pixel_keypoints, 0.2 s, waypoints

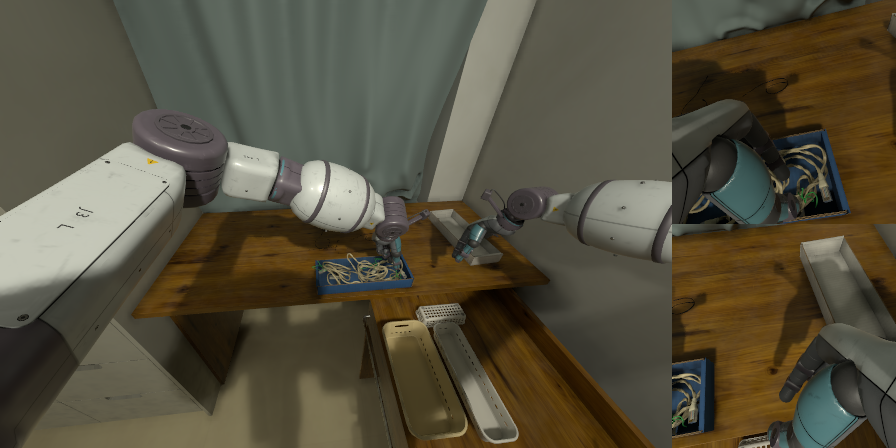R 405 103 742, -52 81 26, 32 -11 94, 13, tips 21 34 153, 23 81 155, 8 54 93. L 193 128 765, 32 85 41, 30 31 -90, 8, tips 21 -38 153, 23 -78 155, 8 -54 93. Base. Head 0 36. Camera 752, 0 -81 -58

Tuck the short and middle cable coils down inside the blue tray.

R645501500621547494620542506t500500500i500501500m500500500 L548515507557560513555556501t500500500i499500500m500500500 B500500500
